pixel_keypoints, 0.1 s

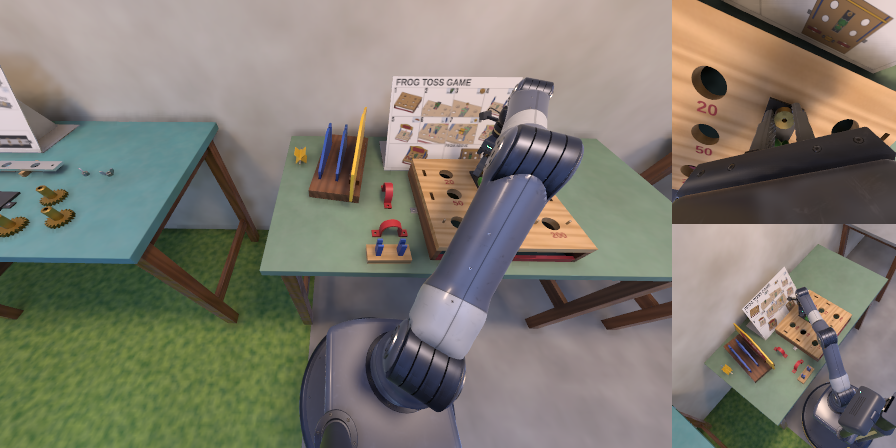R 465 -174 719, 0 59 81, 80 -49 36, 26. Base. Head 0 53. Camera 561, 0 -60 -80

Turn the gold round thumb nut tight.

R665368499640419509646418489 B500500500
